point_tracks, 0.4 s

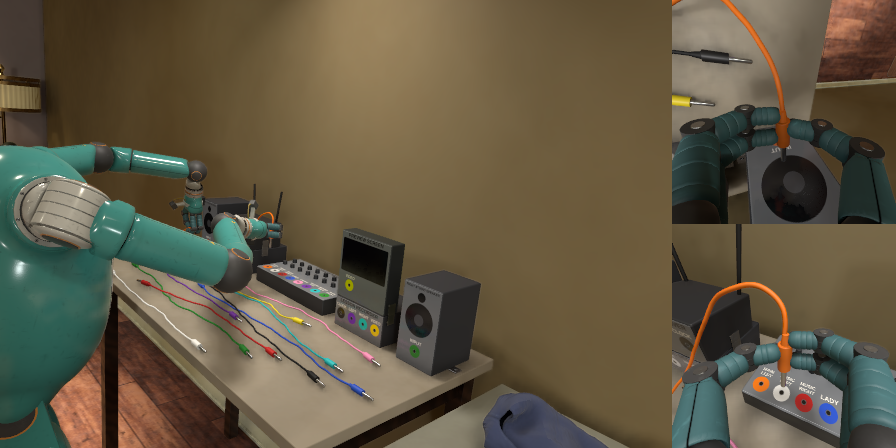R -195 22 1553, 44 7 90, 90 5 -44, 6, tips 0 -11 128, 12 11 129, -12 12 130. L -519 23 1789, -23 84 48, -59 -52 62, 5, tips 0 11 129, 12 -11 130, -12 -12 130. Base. Camera 554, 9 -97 -22
0: (248.8, 227.9, 1.445)
1: (268.4, 230.0, 1.558)
2: (275.3, 230.4, 1.547)
3: (0.000, -0.011, 0.128)
4: (0.012, 0.011, 0.129)
5: (-0.012, 0.012, 0.130)
10: (192.0, 200.2, 1.731)
11: (187.4, 227.6, 1.797)
12: (190.3, 231.3, 1.781)
13: (0.000, 0.011, 0.129)
14: (0.012, -0.011, 0.130)
15: (-0.012, -0.012, 0.130)
base: (0.000, 0.000, 0.000)

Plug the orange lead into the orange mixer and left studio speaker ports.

0: (248.1, 244.0, 1.508)
1: (270.5, 241.2, 1.616)
2: (275.4, 242.0, 1.606)
3: (0.000, 0.004, 0.118)
4: (0.012, -0.001, 0.123)
5: (-0.012, -0.002, 0.122)
10: (193.6, 215.4, 1.759)
11: (189.8, 242.0, 1.825)
12: (191.7, 245.1, 1.812)
13: (0.000, -0.005, 0.117)
14: (0.012, 0.002, 0.122)
15: (-0.012, 0.002, 0.122)
